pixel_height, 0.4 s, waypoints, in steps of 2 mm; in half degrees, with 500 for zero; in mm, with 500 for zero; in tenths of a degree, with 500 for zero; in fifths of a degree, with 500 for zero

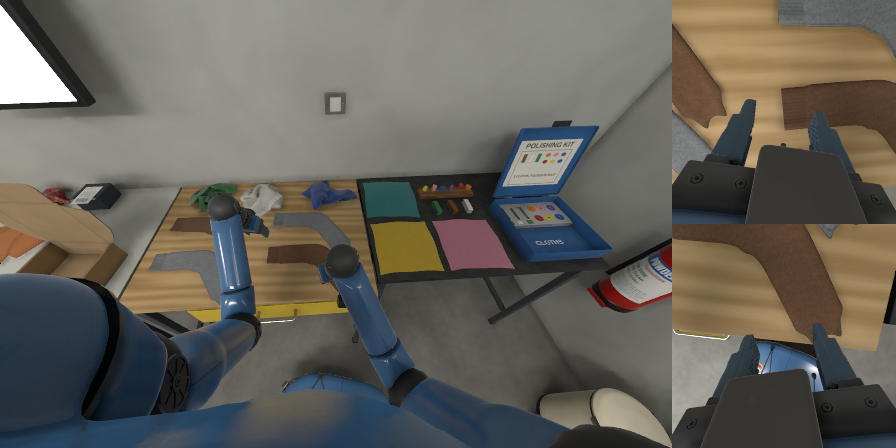R -12 656 338, -11 94 32, 94 0 34, 58. L -284 635 498, 6 93 37, 98 0 -18, 58. Base. Head 10 50. Camera 1579, 0 76 64, 100 0 0

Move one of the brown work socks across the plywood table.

R331274462500501500500 L256231472499500499500 B526555525 E501500
